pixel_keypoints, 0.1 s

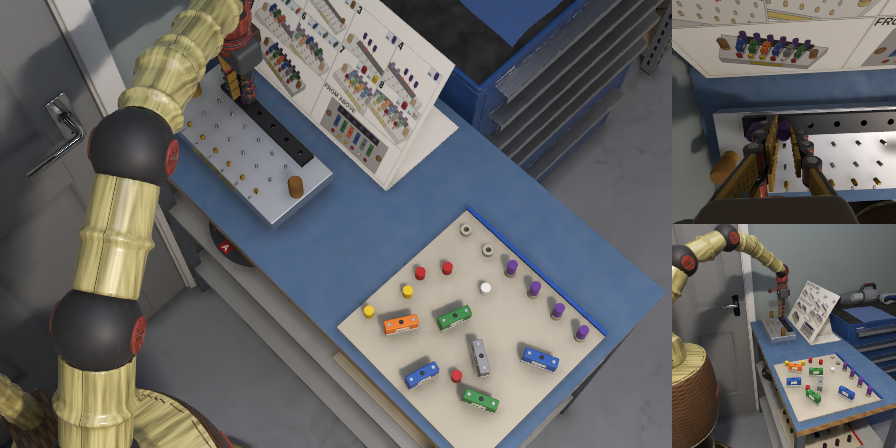R -169 -245 1830, 3 40 91, 68 66 -31, 14. Camera 1658, -3 -40 -92

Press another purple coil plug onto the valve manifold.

R400245500400287501416310499
